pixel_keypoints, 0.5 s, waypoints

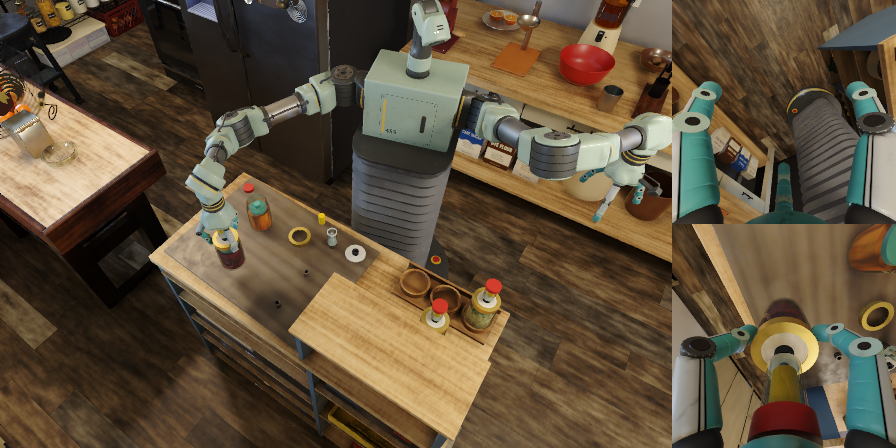R -317 42 1288, 1 61 79, 99 -11 7, 67, tips 0 -41 146, 36 22 146, -35 21 147. L 743 -71 1236, 1 62 79, -58 65 -50, 142, tips 0 82 147, 71 -41 147, -71 -41 147. Base. Camera 1221, -1 -62 -79

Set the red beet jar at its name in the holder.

R380480498377522499403518498t500529490i463478483m536479482 L788414500758488500775434500 B504513500
